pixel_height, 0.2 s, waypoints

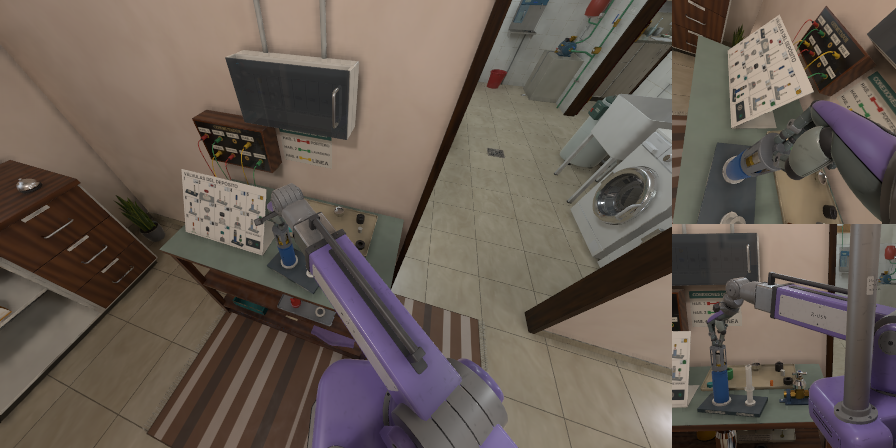R -195 604 519, 0 100 -1, -53 1 85, 8, tips 15 36 122, 24 60 122, 6 58 123, -8 29 64, -17 31 57. Base. Head 4 49. Camera 863, 0 76 66, 100 0 0

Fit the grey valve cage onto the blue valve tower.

R279225254500500501492t500511496i499497499m500493497r500500499l501500501
